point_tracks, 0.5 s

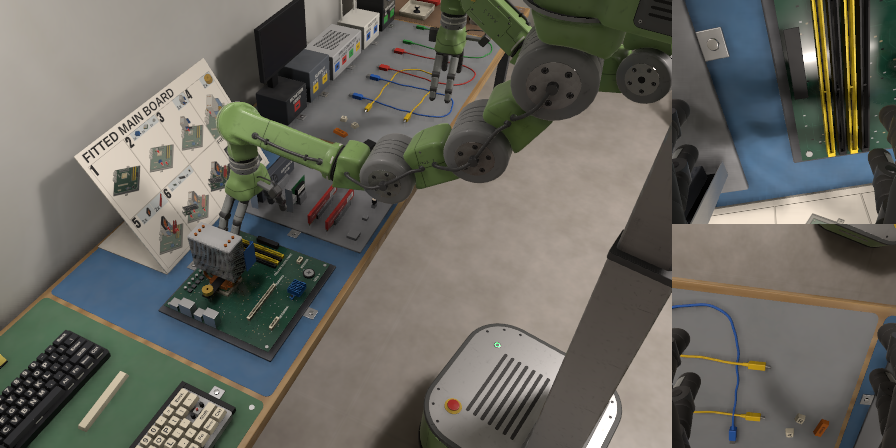R 276 -358 1486, 2 72 69, -32 66 -68, 126, tips 18 -74 147, 18 74 147, -18 74 147, -18 -74 147. L -180 -8 1291, 2 72 69, -63 54 -55, 126, tips 18 74 147, 18 -74 147, -18 -74 146, -18 74 147. Base. Camera 930, -2 -72 -69
0: (450.6, 35.3, 1.403)
1: (450.6, 66.4, 1.536)
2: (439.2, 95.3, 1.436)
3: (0.018, -0.074, 0.147)
4: (0.018, 0.074, 0.147)
5: (-0.018, 0.074, 0.147)
6: (-0.018, -0.074, 0.147)
10: (246.0, 176.5, 1.208)
11: (228.0, 237.9, 1.250)
12: (275.7, 201.8, 1.331)
13: (0.018, 0.074, 0.147)
14: (0.018, -0.074, 0.147)
15: (-0.018, -0.074, 0.146)
16: (-0.018, 0.074, 0.147)
base: (0.000, 0.000, 0.000)

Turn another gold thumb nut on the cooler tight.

0: (450.7, 35.3, 1.403)
1: (450.7, 66.4, 1.535)
2: (439.3, 95.2, 1.436)
10: (246.7, 184.0, 1.195)
11: (228.2, 245.7, 1.237)
12: (276.3, 208.8, 1.318)
13: (0.019, 0.074, 0.146)
14: (0.018, -0.075, 0.146)
